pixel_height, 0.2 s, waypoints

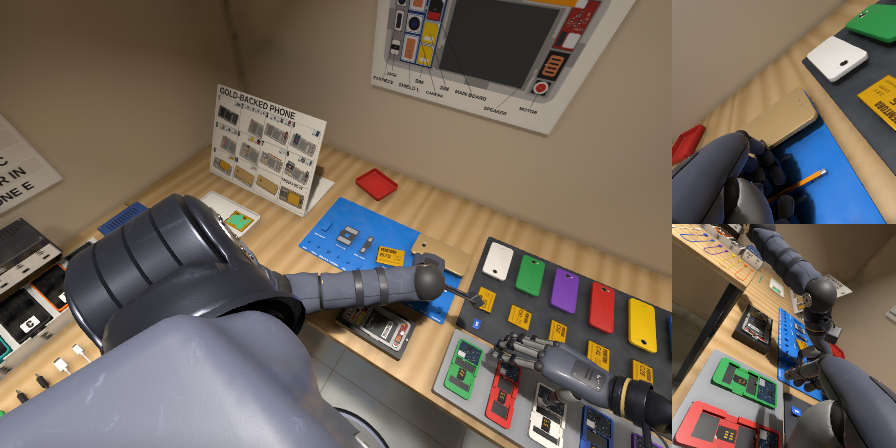R 361 626 128, -19 97 18, -70 -26 67, 96, tips 15 -12 123, 21 106 124, 4 106 125, -13 107 122, -28 104 102. L 246 714 376, 3 100 6, -45 7 -89, 4, tips 18 -32 106, 18 -61 108, 7 -43 74, -10 -40 66, -22 -39 59. Base. Head 51 51. Camera 716, 0 78 63, 100 0 0

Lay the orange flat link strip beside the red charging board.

R522375089t500500500 L426281000500500500501t500500500i500500500m500500500r500500500l500500499 B500500500 E499500
